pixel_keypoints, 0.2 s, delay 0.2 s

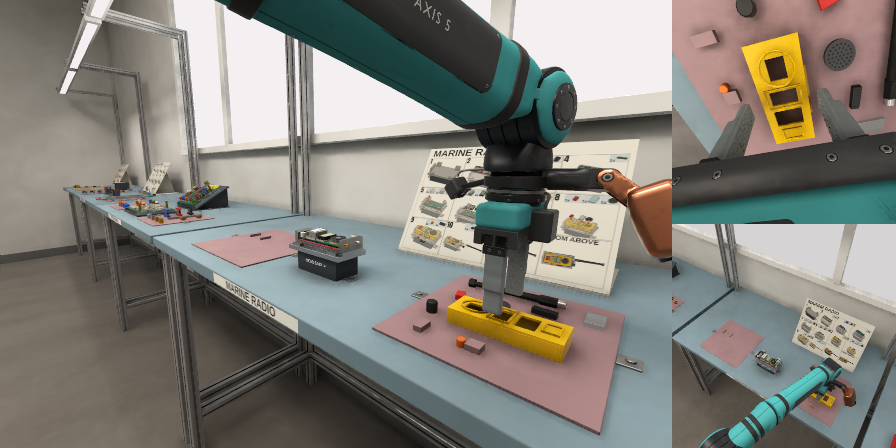R 218 90 400, 0 98 18, 72 -13 68, 70. Camera 216, -1 -98 -18

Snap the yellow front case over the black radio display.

R674468505652621505676591504
